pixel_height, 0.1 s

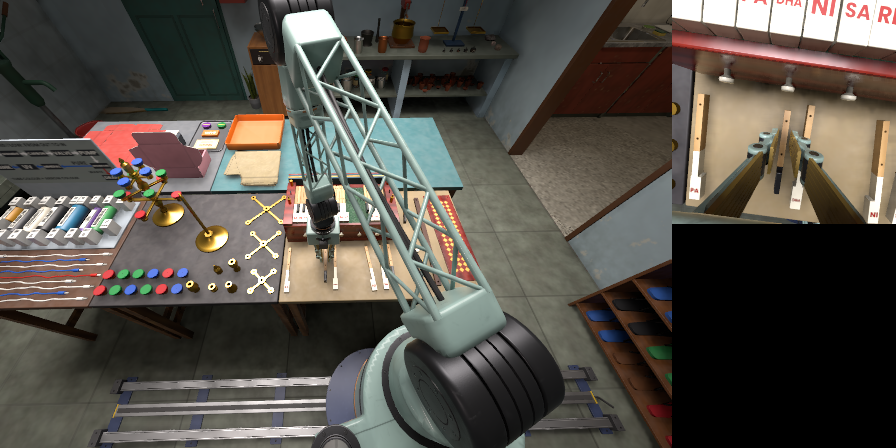R -47 966 524, 0 100 0, 100 0 3, 22. Base. Camera 1000, 0 81 59, 100 0 0

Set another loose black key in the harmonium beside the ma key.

R324256035500500500478 B500500500
